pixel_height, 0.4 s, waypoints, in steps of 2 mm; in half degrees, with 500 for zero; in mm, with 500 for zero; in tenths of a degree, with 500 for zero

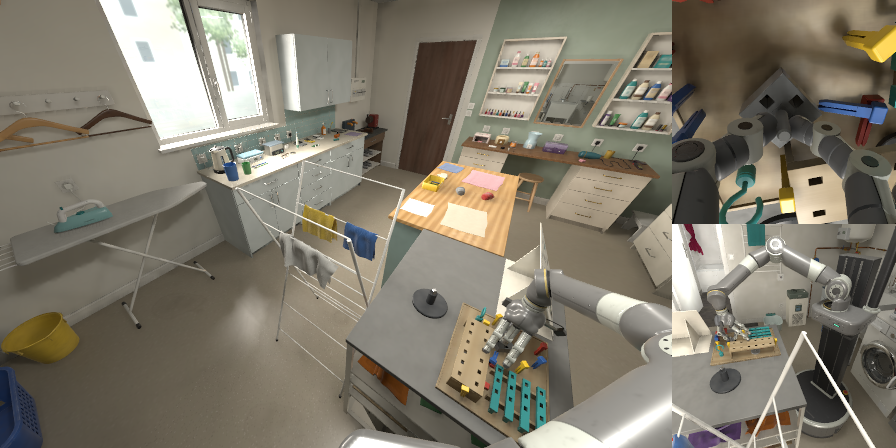R 624 813 426, -6 100 -5, -75 -8 -66, 6, tips 0 -17 175, 30 115 164, 0 13 178, -30 116 164. Base. Camera 1739, 0 58 81, 100 0 0

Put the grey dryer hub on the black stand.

R510330483501501499494t500511495i500490507m500482492r500486509 B500500500
